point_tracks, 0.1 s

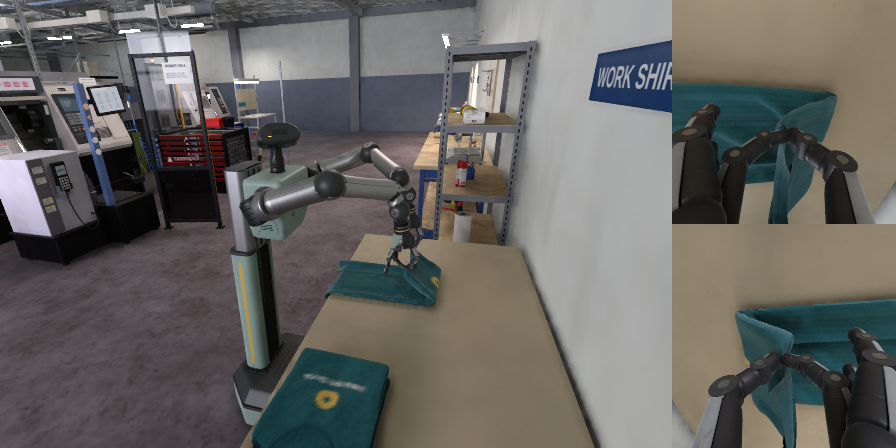R 276 167 1394, 17 93 32, -94 6 34, 0, tips 0 -13 143, 23 78 145, 0 4 141, -23 78 145. L 340 92 1587, 16 93 32, 94 -5 -33, 0, tips 0 12 144, 23 -78 145, 0 -1 141, -23 -86 142. Base. Camera 822, -3 -93 -36
0: (402.0, 237.5, 1.355)
1: (408.0, 265.5, 1.391)
2: (402.9, 265.6, 1.397)
3: (0.000, -0.013, 0.143)
4: (0.023, 0.078, 0.145)
5: (0.000, 0.004, 0.141)
6: (-0.023, 0.078, 0.145)
10: (408.8, 218.5, 1.548)
11: (413.6, 243.7, 1.583)
12: (409.0, 243.8, 1.590)
13: (0.000, 0.012, 0.144)
14: (0.023, -0.078, 0.145)
15: (0.000, -0.001, 0.141)
16: (-0.023, -0.086, 0.142)
base: (0.000, 0.000, 0.000)

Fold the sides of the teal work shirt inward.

0: (400.5, 236.4, 1.356)
1: (406.8, 264.5, 1.390)
2: (401.6, 264.6, 1.397)
3: (0.000, 0.014, 0.128)
5: (0.000, -0.027, 0.120)
10: (407.5, 217.6, 1.548)
11: (412.5, 242.8, 1.583)
12: (407.9, 242.9, 1.590)
13: (0.000, -0.016, 0.127)
14: (0.023, -0.078, 0.144)
15: (0.000, 0.028, 0.120)
base: (-0.046, 0.000, 0.002)
